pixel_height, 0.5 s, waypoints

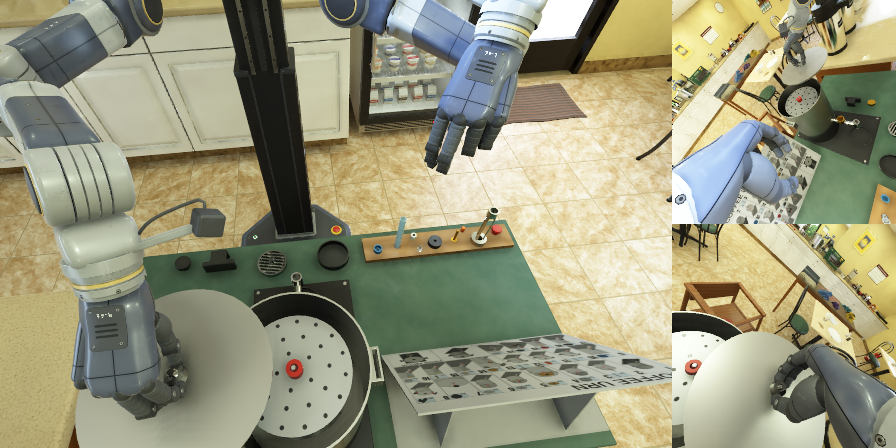R -199 431 99, 0 100 0, 11 0 -99, 16, tips 16 30 124, 25 61 125, 7 60 125, -10 43 56, -22 42 51. L 147 336 369, 0 100 0, 48 0 88, 36, tips 15 -21 124, 24 -72 126, 6 -72 125, -10 -40 66, -21 -39 60. Base. Camera 807, -1 81 59, 100 2 0

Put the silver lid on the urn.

R264356363500500500485t502520494i498489496m499491496r500500500l500500500 L445149470t500500500i500500500m500500500r500500500l500500500 B500500500
